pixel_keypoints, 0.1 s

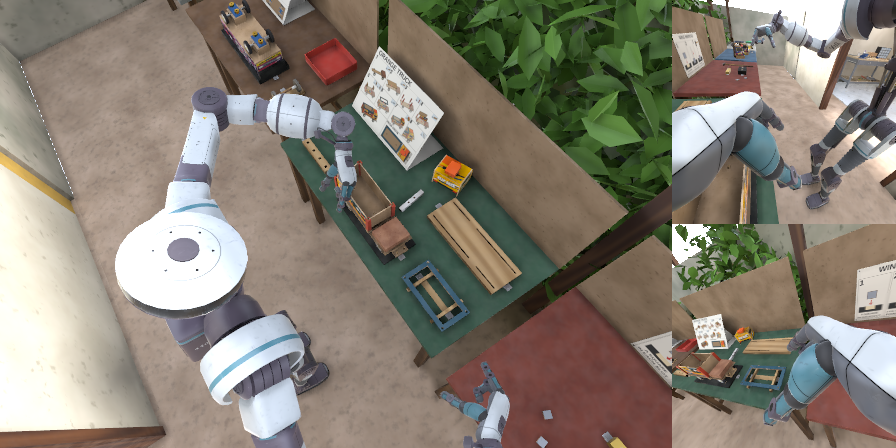R 349 421 1146, -36 -30 88, 84 -53 16, 79, tips 21 -10 153, 22 125 154, 8 54 93. L -13 -97 1517, -40 71 58, -57 -69 46, 60, tips 21 -4 156, 25 -114 157, 8 -54 117. Base. Camera 1574, -9 -41 -91

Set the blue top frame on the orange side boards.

R660780500613751499644716501i500500500m500500500 L509418500487444504504473496t500517496i496485496m501500478 B500500500
